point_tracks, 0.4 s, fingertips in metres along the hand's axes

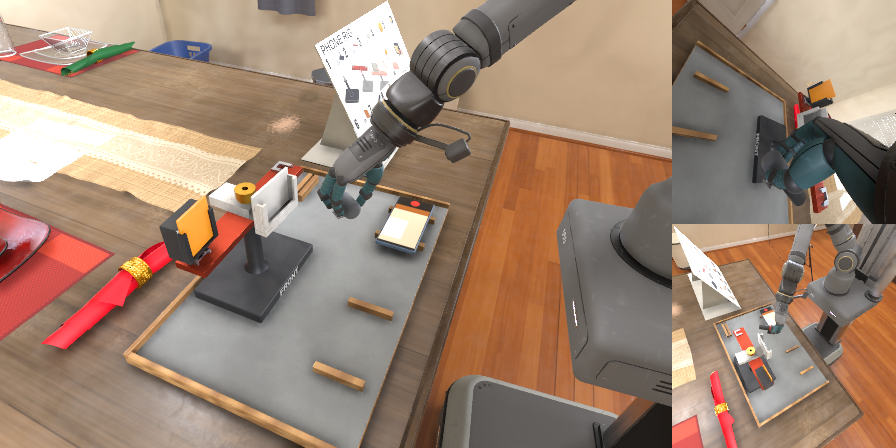R 18 -28 591, -11 62 78, -89 29 -36, 20, tips 13 21 104, 17 54 105, 3 54 105. Base. Camera 515, 2 -77 -64
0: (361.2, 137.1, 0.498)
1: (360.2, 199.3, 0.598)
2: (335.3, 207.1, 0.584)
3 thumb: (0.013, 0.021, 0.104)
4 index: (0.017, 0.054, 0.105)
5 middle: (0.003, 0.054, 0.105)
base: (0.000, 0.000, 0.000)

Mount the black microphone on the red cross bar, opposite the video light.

0: (336.3, 82.2, 0.531)
1: (323.5, 152.3, 0.625)
2: (313.6, 159.5, 0.609)
3 thumb: (0.014, 0.045, 0.095)
4 index: (0.017, 0.036, 0.099)
5 middle: (0.003, 0.045, 0.102)
